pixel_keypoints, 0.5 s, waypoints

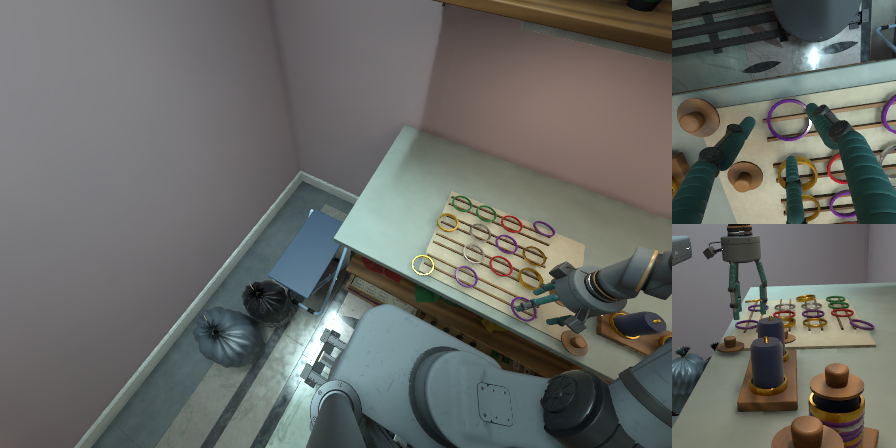R 557 231 705, 1 49 87, -100 7 -3, 76. Base. Camera 789, 0 -49 -87

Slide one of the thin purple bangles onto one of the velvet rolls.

R726607508709620507676624507 B500500500
